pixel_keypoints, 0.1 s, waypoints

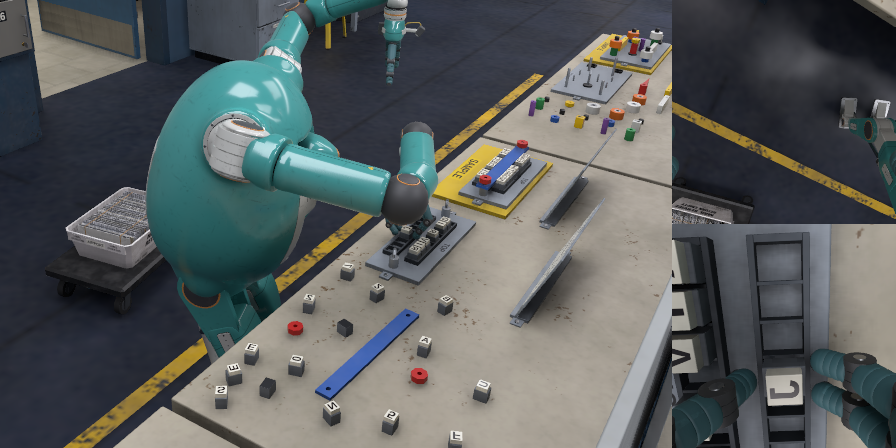R 166 14 1795, -5 86 51, -85 -30 43, 33, tips 0 -26 146, 12 24 147, -12 25 147. L 152 -425 2129, -4 86 51, -11 50 -86, 126, tips 0 75 145, 12 -74 147, -12 -74 147. Base. Camera 954, 4 -86 -51

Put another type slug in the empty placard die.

R575430492581504492558492494t500500500m500501500 L557207500 B500500500
